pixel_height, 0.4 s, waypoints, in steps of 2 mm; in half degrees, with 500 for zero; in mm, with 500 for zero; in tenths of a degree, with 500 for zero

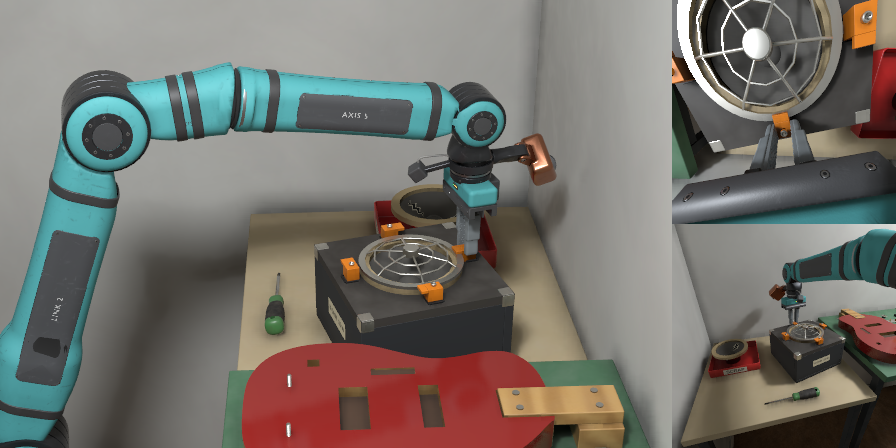R 198 885 1585, 0 100 0, -30 0 96, 19. Base. Camera 1814, -1 47 88, 100 2 0

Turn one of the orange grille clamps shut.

R466242464500500500511 B500500500
